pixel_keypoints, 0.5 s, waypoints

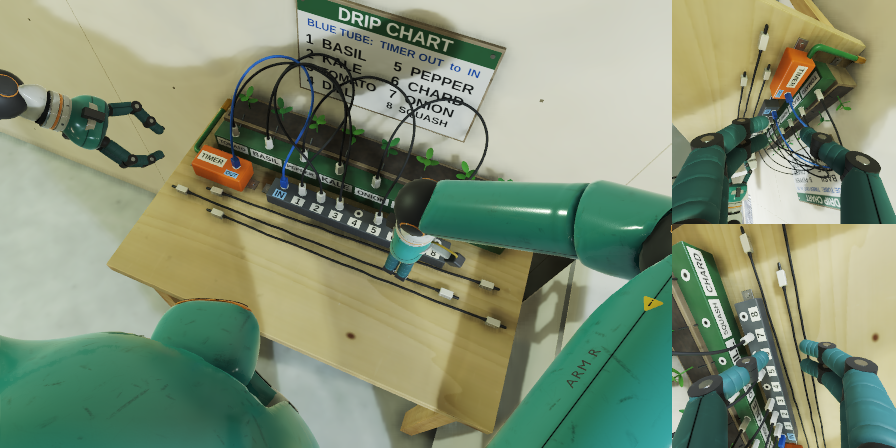R 128 50 790, 8 31 95, -54 81 -22, 34, tips 0 -26 145, 12 25 146, -12 26 146. L -336 -151 825, 68 17 72, 3 -98 20, 34, tips 0 26 145, 12 -25 147, -12 -25 147. Base. Camera 1567, 3 -48 -88

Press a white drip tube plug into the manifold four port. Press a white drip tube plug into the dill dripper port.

R577512501580520501562562500t500500500i500500500m500500500 L302401527366381515365428539t500500500i500500499m500500500 B500500500
